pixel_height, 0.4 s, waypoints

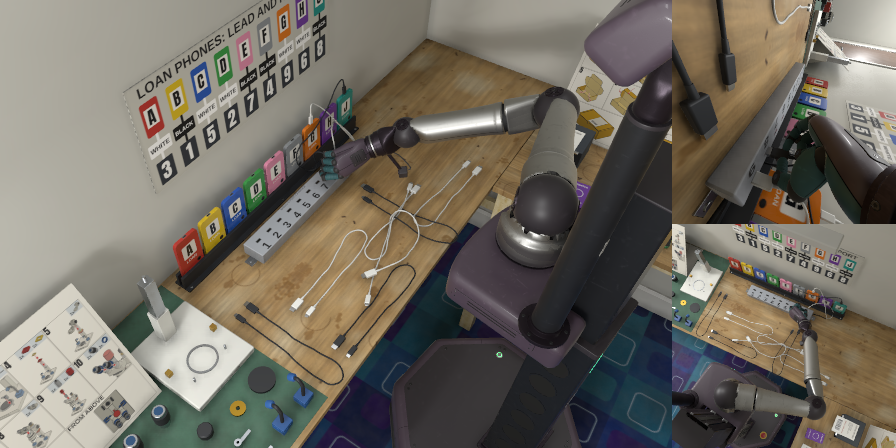R -30 1107 1142, -72 49 49, -55 2 -83, 4, tips 18 33 106, 18 60 108, 6 45 65, -10 43 57, -22 42 52. Base. Camera 1168, 0 76 65, 100 0 0

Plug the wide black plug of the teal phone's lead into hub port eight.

R323165058496500502496t500505498i501493497m500500499r500500499l501500499
